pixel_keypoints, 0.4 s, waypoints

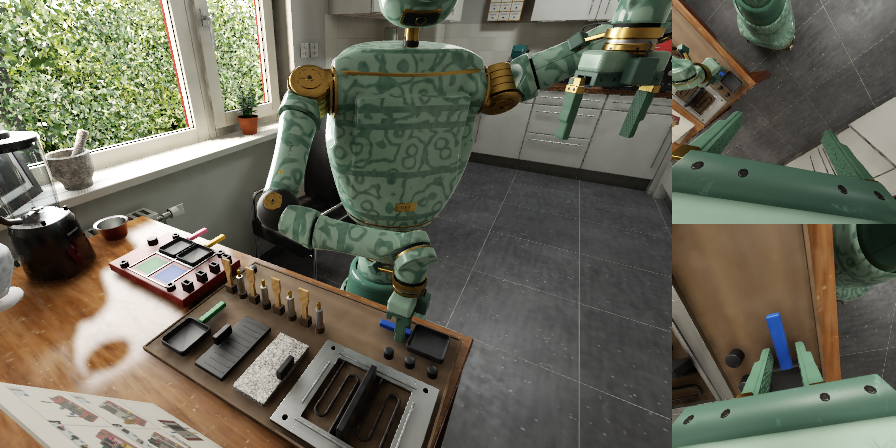R 149 236 740, 1 87 49, 49 -43 76, 32. L 445 -160 567, 0 87 49, 99 -5 10, 110. Base. Camera 595, 0 -87 -49

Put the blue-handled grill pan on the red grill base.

R571592498563659514566650482 L787242500 B500500500
